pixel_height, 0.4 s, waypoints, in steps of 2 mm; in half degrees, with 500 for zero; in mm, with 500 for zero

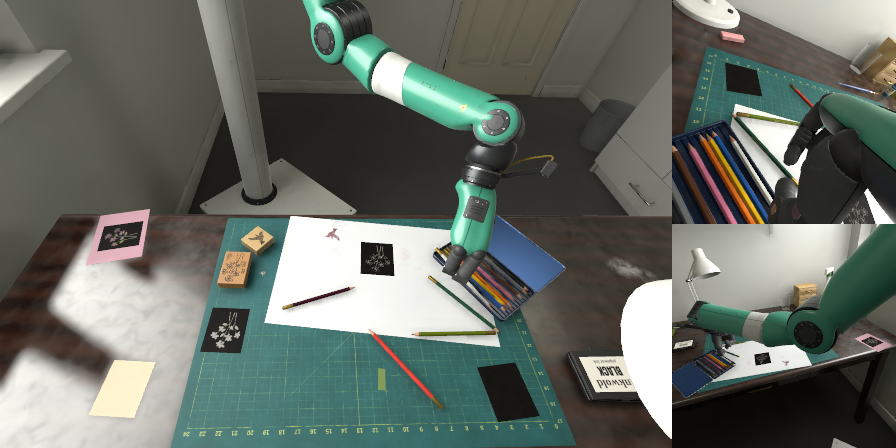R 258 540 357, 5 100 -1, -43 1 -90, 8, tips 24 38 133, 26 78 135, 9 54 93. Camera 1341, 2 76 65, 100 -3 0

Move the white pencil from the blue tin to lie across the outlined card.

R453260400499547501499t500500500i500500500m500500501
